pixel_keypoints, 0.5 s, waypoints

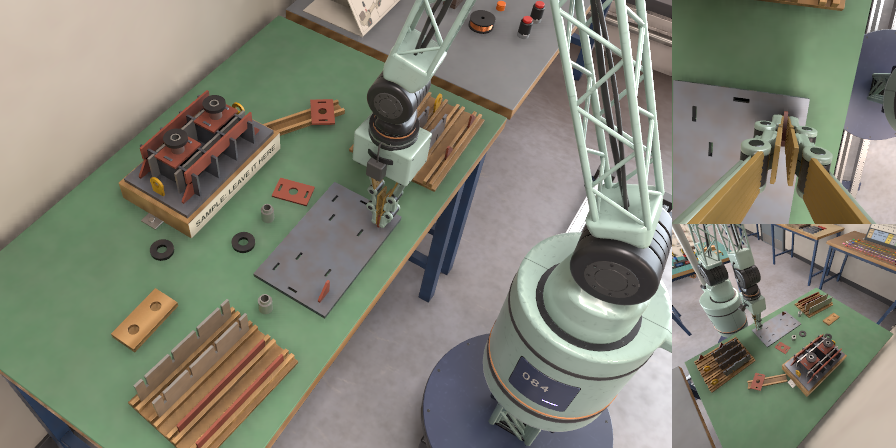R 95 -20 1449, -3 60 80, 83 46 -31, 4. Base. Camera 2001, 3 -60 -80

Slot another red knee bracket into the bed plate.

R550428501537478502553491499 B500500500
